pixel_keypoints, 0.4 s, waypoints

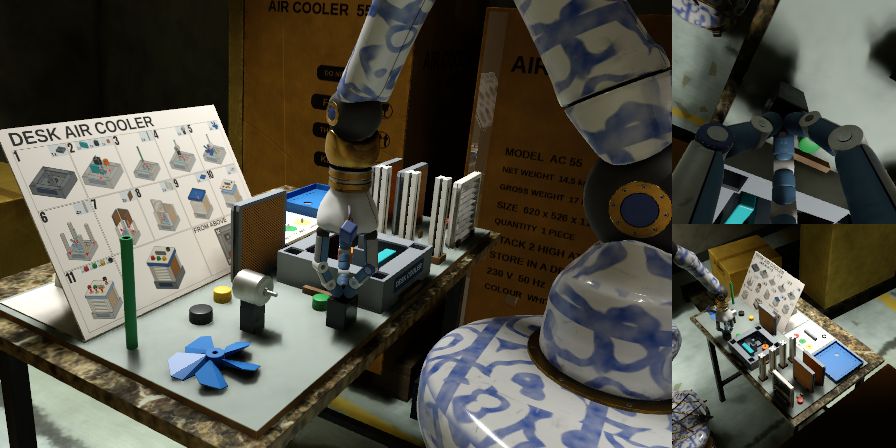R 10 90 868, -6 95 32, -86 -21 47, 3, tips 0 -10 147, 7 4 147, -9 5 147. Base. Camera 437, 6 -95 -32

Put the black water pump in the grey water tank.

R511465497518587493495578501t500521486i475486479m526485478 B500500500
